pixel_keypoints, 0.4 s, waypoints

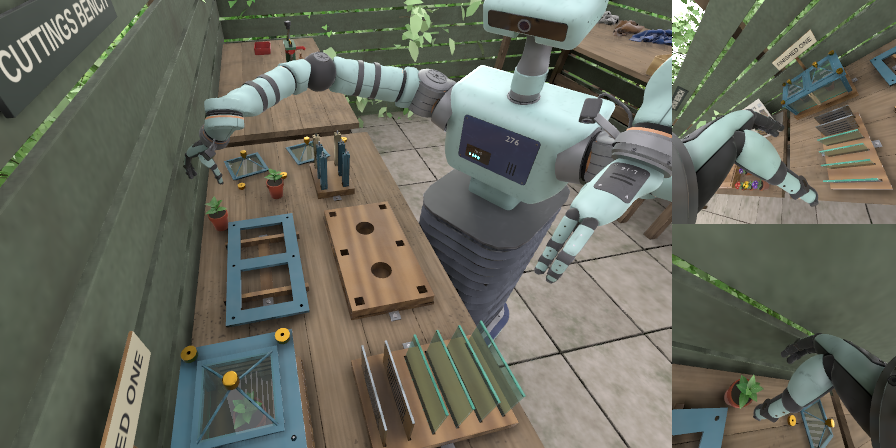R -329 -119 859, 1 72 69, -93 -24 27, 71, tips 13 -3 104, 20 81 105, 5 81 105. L 279 29 416, 1 72 69, 74 -47 48, 81, tips 13 10 103, 18 -89 104, 3 -90 105. Base. Camera 690, -1 -72 -69

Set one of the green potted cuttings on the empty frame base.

R365405574391469564363453572t500500500i500500500m500500500 L781413499 B500500500
